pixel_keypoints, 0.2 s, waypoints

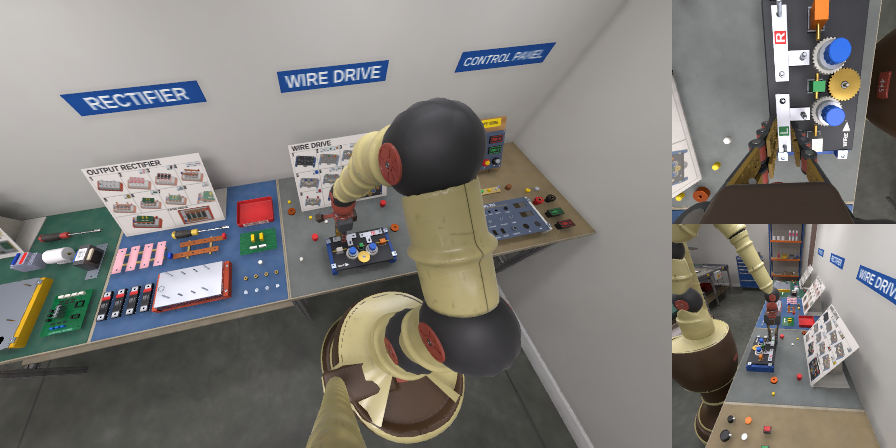R 24 52 901, 1 51 86, 22 84 -50, 19. Base. Camera 1730, 0 -51 -86

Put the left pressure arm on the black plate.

R506495507504514503506523509 B500500500
